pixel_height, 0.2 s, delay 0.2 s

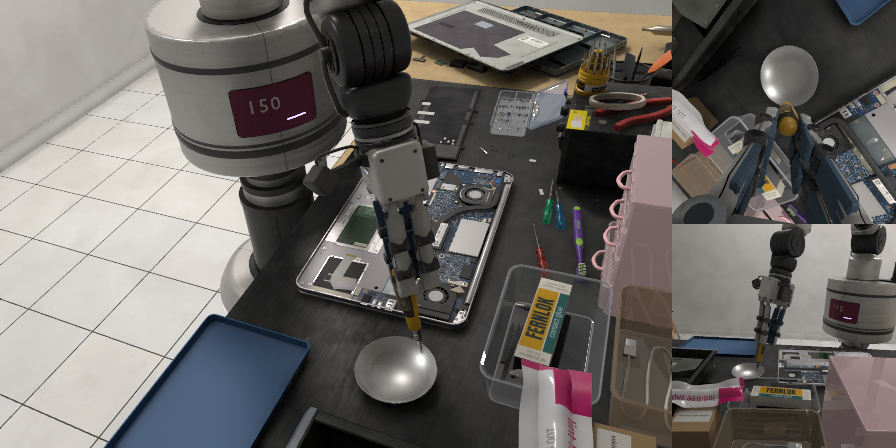R 42 481 504, 14 95 -26, -22 29 93, 20. Camera 616, -6 63 78, 100 10 0

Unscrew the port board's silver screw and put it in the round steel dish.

R418278126498511497490
